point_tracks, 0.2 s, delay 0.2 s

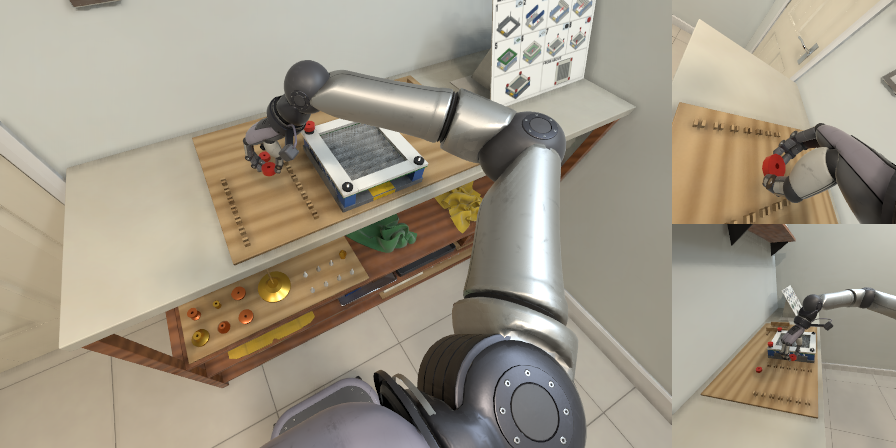R -135 -114 573, 1 56 83, -95 -26 18, 22, tips 12 21 104, 20 56 105, 5 55 105, -8 36 47. Base. Head -27 56. Camera 1420, 0 -56 -83
0: (252.7, 112.8, 0.474)
1: (276.9, 168.1, 0.569)
2: (257.8, 163.2, 0.577)
3: (0.012, 0.021, 0.104)
4: (0.020, 0.056, 0.105)
5: (0.005, 0.055, 0.105)
6: (-0.008, 0.036, 0.047)
base: (0.000, 0.000, 0.000)
head: (-0.464, 0.970)

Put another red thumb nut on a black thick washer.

0: (312.5, 113.8, 0.474)
1: (323.3, 165.7, 0.575)
2: (309.9, 167.8, 0.572)
3: (0.013, 0.035, 0.100)
4: (0.019, 0.049, 0.103)
5: (0.005, 0.049, 0.103)
